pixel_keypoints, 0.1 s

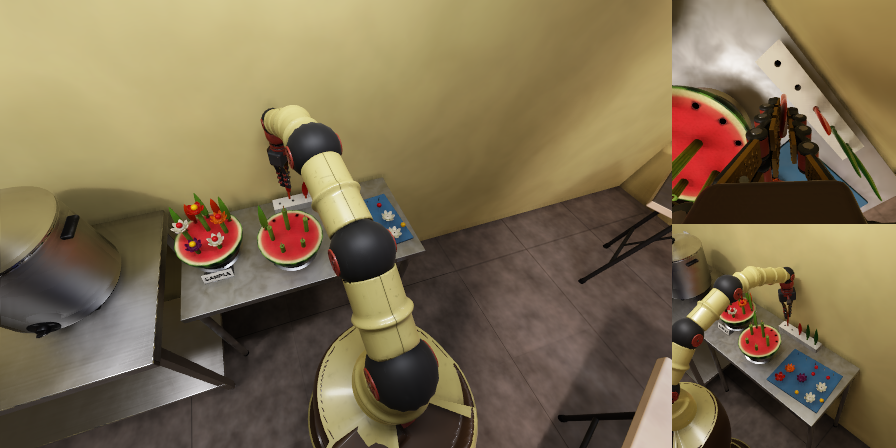R -200 -170 1118, 0 58 81, 35 -76 55, 7. Camera 982, 0 -59 -81

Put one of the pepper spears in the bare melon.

R443402482446438487449436480
